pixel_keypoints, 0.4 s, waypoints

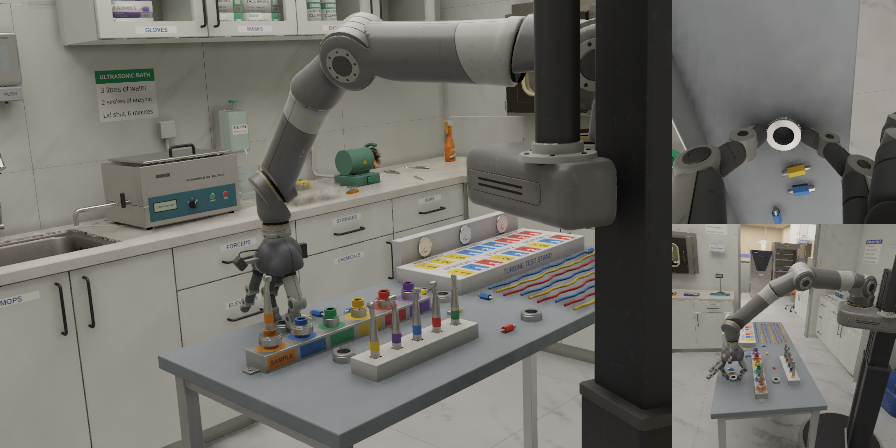R -108 197 1605, 6 98 19, -54 -13 83, 36, tips 0 -31 176, 30 118 163, 0 28 177, -30 122 159. Base. Camera 1338, -6 -98 -19

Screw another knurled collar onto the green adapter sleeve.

R443548498452636503443629494t500518495i500489507m500473491r500487510 B500500500
